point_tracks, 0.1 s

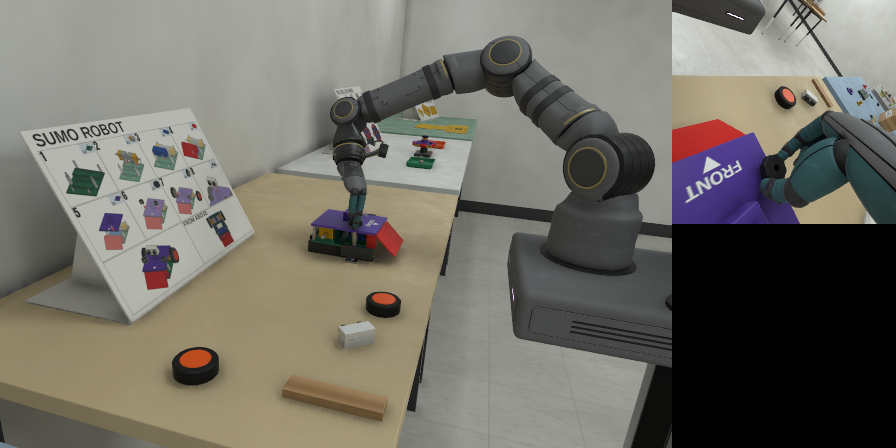R 37 -6 958, -6 94 32, 8 33 -94, 12, tips 12 21 104, 13 55 105, 5 37 61. Base. Camera 378, 5 -95 -32
0: (358.0, 159.6, 0.919)
1: (352.7, 217.3, 0.973)
2: (354.6, 222.6, 0.943)
3: (0.012, 0.021, 0.104)
4: (0.013, 0.055, 0.105)
5: (0.005, 0.037, 0.061)
base: (0.000, 0.000, 0.000)

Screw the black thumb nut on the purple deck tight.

0: (358.2, 159.2, 0.920)
1: (356.6, 218.4, 0.966)
2: (351.5, 220.8, 0.950)
3: (0.016, 0.047, 0.095)
4: (0.017, 0.029, 0.094)
5: (0.005, 0.037, 0.058)
